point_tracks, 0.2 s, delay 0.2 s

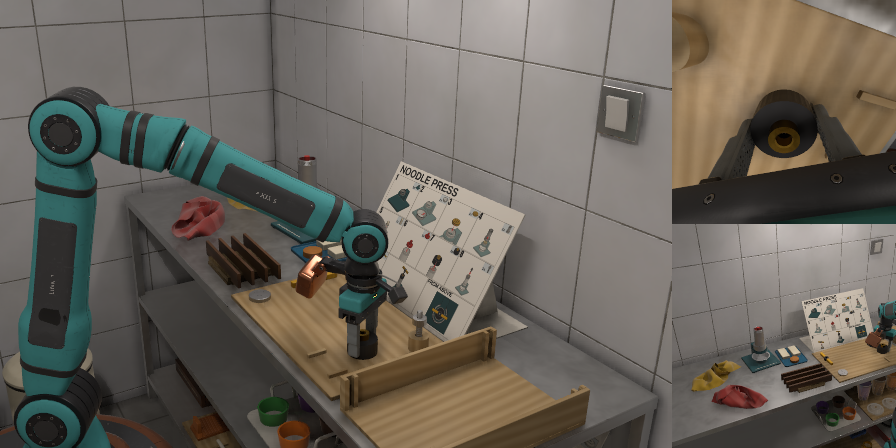R 52 231 1412, 0 93 37, -50 32 -81, 59. Camera 767, 0 -93 -37
0: (362.5, 285.9, 1.368)
1: (370.9, 332.3, 1.443)
2: (351.7, 350.4, 1.380)

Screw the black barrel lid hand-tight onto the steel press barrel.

0: (362.7, 271.7, 1.357)
1: (370.0, 320.3, 1.428)
2: (353.1, 335.7, 1.373)
